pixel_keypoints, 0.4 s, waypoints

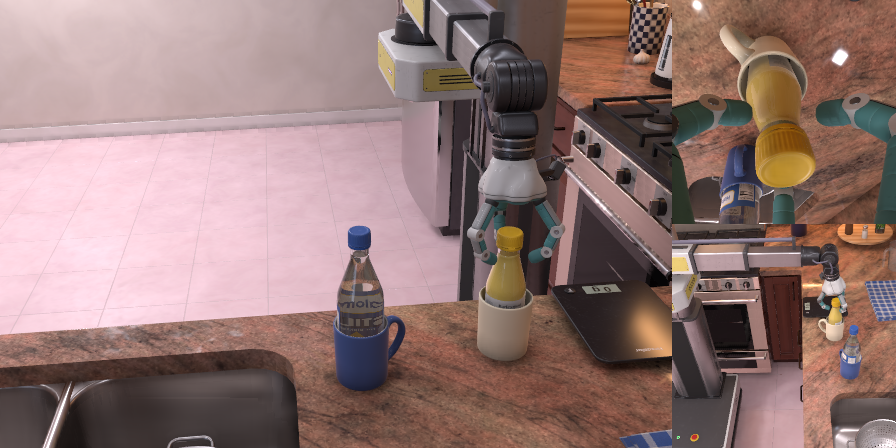R 253 47 1084, 3 95 30, 4 30 -95, 54, tips 0 -35 136, 30 18 136, -31 17 136. Camera 694, -3 -90 -44

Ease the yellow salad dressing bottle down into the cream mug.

R678355469669470469682491471t500501499i500500500m500500500
